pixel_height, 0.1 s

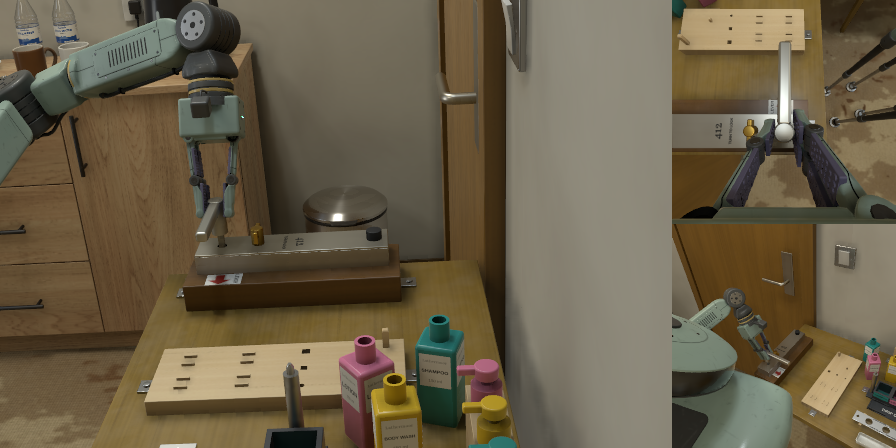R -203 476 1144, -2 90 -44, -100 0 4, 22. Base. Camera 610, -3 41 91, 100 8 0

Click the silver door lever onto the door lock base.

R215207130500500500490 B500500500
